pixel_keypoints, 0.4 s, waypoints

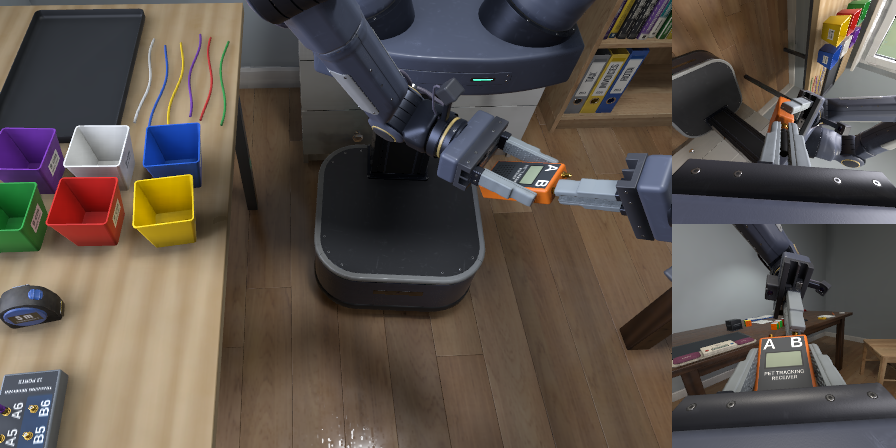R 269 -59 699, 80 48 -36, -60 66 -45, 60. L 294 -40 658, -68 -13 72, -57 -53 -63, 8. Camera 733, 2 -55 -83

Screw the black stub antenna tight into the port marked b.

R620376501708410498687458504 L839464502730440510730463493
